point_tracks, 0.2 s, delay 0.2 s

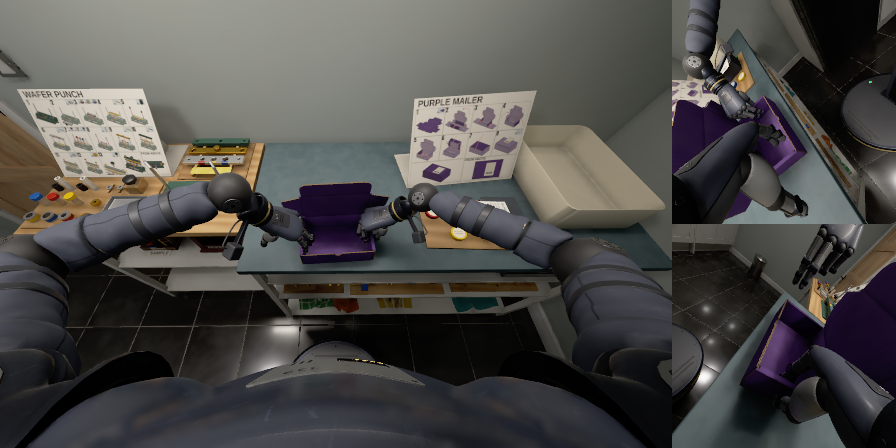R 103 47 724, -5 55 84, -100 -5 -3, 3, tips 14 33 124, 23 50 126, 9 52 124, -10 43 56, -22 41 51. L -131 55 596, -22 44 87, -97 -10 -20, 91, tips 15 6 124, 24 -99 125, 6 -100 125, -10 -40 66, -21 -39 59. Base. Head 0 57. Camera 1547, 0 -54 -84
0: (375.1, 216.3, 0.624)
1: (371.2, 238.2, 0.725)
2: (363.9, 237.9, 0.724)
3: (0.014, 0.033, 0.124)
4: (0.023, 0.050, 0.126)
5: (0.009, 0.052, 0.124)
6: (-0.010, 0.043, 0.056)
7: (-0.022, 0.041, 0.051)
10: (286.3, 223.6, 0.492)
11: (262.3, 242.4, 0.585)
12: (305.8, 245.8, 0.608)
13: (0.015, 0.006, 0.124)
14: (0.024, -0.099, 0.125)
15: (0.006, -0.100, 0.125)
16: (-0.010, -0.040, 0.066)
17: (-0.021, -0.039, 0.059)
base: (0.000, 0.000, 0.000)
head: (-0.001, 0.996)

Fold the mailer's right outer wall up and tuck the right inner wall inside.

0: (375.1, 216.9, 0.623)
1: (370.8, 238.8, 0.724)
2: (364.3, 238.4, 0.723)
3: (0.019, 0.066, 0.109)
4: (0.019, 0.033, 0.117)
5: (0.005, 0.038, 0.116)
7: (-0.021, 0.041, 0.051)
10: (285.7, 224.4, 0.491)
11: (261.7, 243.1, 0.584)
12: (305.3, 246.4, 0.607)
15: (0.007, -0.100, 0.125)
